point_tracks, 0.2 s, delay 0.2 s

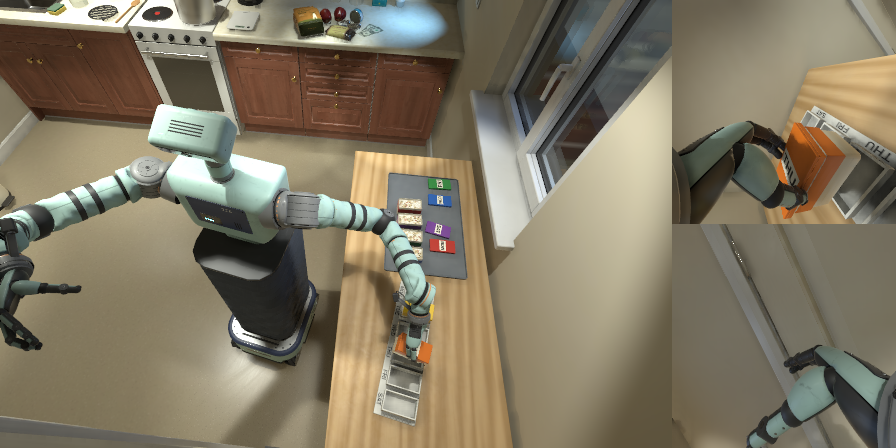R -471 151 590, 94 32 10, -18 73 -67, 81, tips 13 -10 103, 18 89 104, 3 90 105. L 243 379 1090, 25 61 75, 31 -79 54, 50, tips 9 -8 104, 18 -72 105, 3 -70 105. Base. Camera 1279, 2 -55 -83
0: (-21.0, 291.8, 0.579)
1: (73.8, 287.8, 0.624)
2: (31.2, 341.8, 0.557)
3: (0.013, -0.010, 0.103)
4: (0.018, 0.089, 0.104)
5: (0.003, 0.090, 0.105)
10: (409.9, 331.0, 1.000)
11: (415.6, 334.9, 1.109)
12: (411.4, 357.0, 1.071)
13: (0.009, -0.008, 0.104)
14: (0.018, -0.072, 0.105)
15: (0.003, -0.070, 0.105)
base: (0.000, 0.000, 0.000)

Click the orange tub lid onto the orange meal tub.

0: (-19.9, 290.8, 0.579)
1: (74.9, 287.0, 0.624)
2: (32.4, 340.8, 0.557)
10: (406.7, 328.2, 1.011)
11: (415.5, 336.2, 1.110)
12: (412.8, 353.4, 1.079)
13: (0.012, -0.041, 0.097)
14: (0.017, -0.049, 0.101)
15: (0.004, -0.060, 0.103)
